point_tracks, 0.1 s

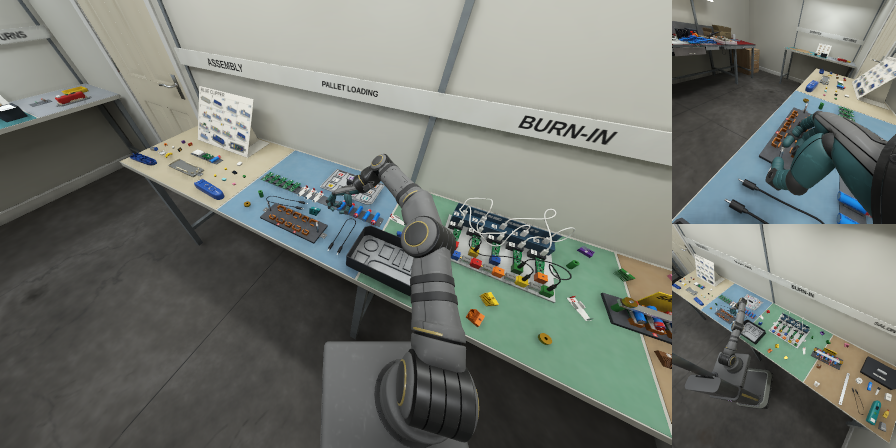R 1 -38 777, -25 92 30, -89 -34 30, 9, tips 15 24 91, 14 55 91, 5 36 62. Base. Head 0 48. Camera 698, 0 -67 -74
0: (344.4, 178.2, 0.741)
1: (339.2, 213.5, 0.772)
2: (331.7, 210.8, 0.781)
3: (0.015, 0.024, 0.091)
4: (0.014, 0.055, 0.091)
5: (0.005, 0.036, 0.062)
base: (0.000, 0.000, 0.000)
head: (0.000, 0.839)

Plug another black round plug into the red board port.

0: (343.6, 189.0, 0.774)
1: (338.6, 222.5, 0.805)
2: (331.4, 219.7, 0.814)
3: (0.015, 0.023, 0.091)
4: (0.015, 0.055, 0.091)
